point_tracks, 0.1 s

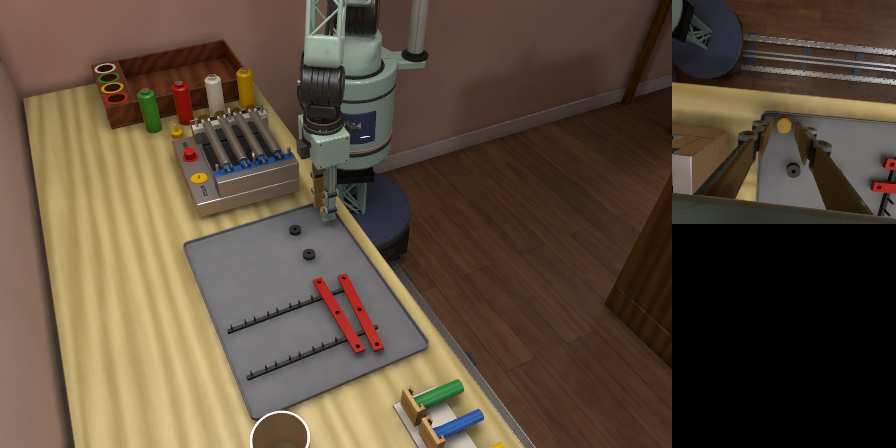R -29 -47 1432, 0 73 69, 39 63 -67, 45. Base. Camera 980, 0 -73 -68
0: (323.0, 166.3, 1.349)
1: (318.7, 196.6, 1.453)
2: (328.5, 212.3, 1.410)
base: (0.000, 0.000, 0.000)

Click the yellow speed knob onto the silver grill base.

0: (323.1, 167.3, 1.352)
1: (318.8, 197.7, 1.456)
2: (328.5, 213.4, 1.412)
